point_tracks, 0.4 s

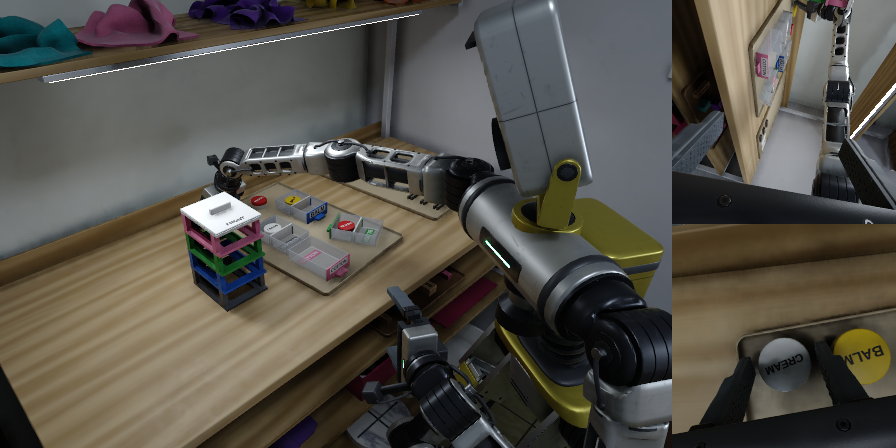R -333 -27 1378, -38 60 71, 61 -42 68, 58. L 100 170 848, -24 -36 90, -3 -92 -38, 110. Base. Camera 738, 1 -85 -53
0: (224.9, 185.2, 1.293)
1: (204.2, 219.0, 1.352)
2: (225.8, 207.7, 1.404)
10: (421.5, 366.1, 0.740)
11: (394.0, 289.1, 0.823)
12: (393.1, 353.7, 0.872)
base: (0.000, 0.000, 0.000)

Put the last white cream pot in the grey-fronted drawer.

0: (225.0, 185.1, 1.293)
1: (205.2, 218.5, 1.354)
2: (225.1, 208.0, 1.403)
